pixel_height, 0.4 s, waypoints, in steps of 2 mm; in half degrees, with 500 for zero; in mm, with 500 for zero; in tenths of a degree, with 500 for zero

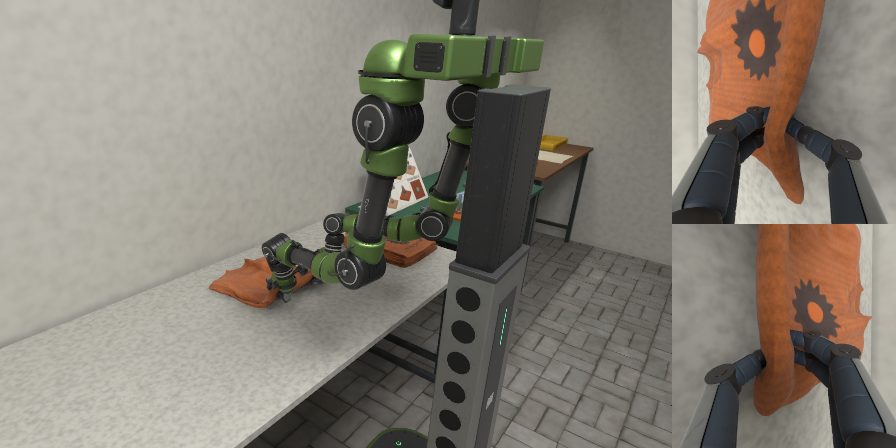R -78 824 1572, -65 75 12, -62 -61 49, 3, tips 0 -10 142, 12 9 144, -12 11 144. L -172 823 1458, -27 75 61, 62 62 -49, 0, tips 0 7 141, 12 -10 145, -12 -10 144. Base. Camera 1670, 1 36 93, 100 -3 0

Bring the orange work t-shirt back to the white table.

R309281419502501500497t500525485i500480490m500479490 L279296419500500500499t500477486i500520490m500519490 B500500500
